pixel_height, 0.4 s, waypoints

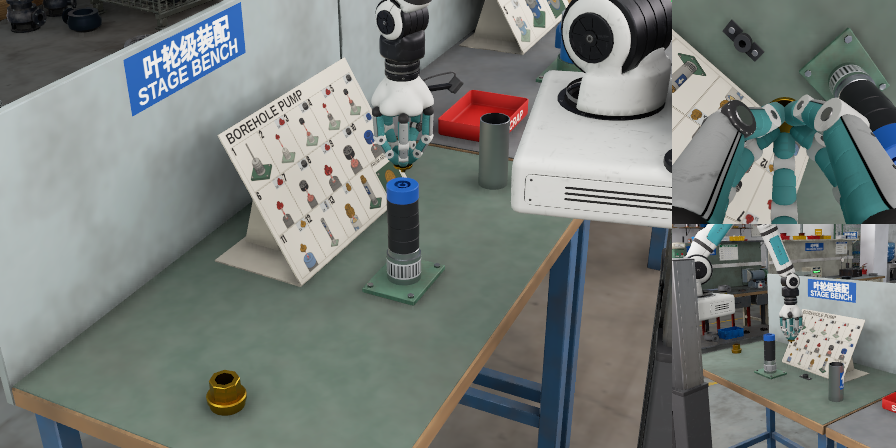R 84 757 1588, -1 100 0, -61 0 -80, 7, tips 0 -11 148, 12 -3 147, 7 10 148, -7 10 148, -11 -3 147. Base. Camera 951, -2 49 87, 100 5 0

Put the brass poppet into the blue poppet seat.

R401149240499500500493t500514492i485505490m489485489r510485489l516505490 B500500500
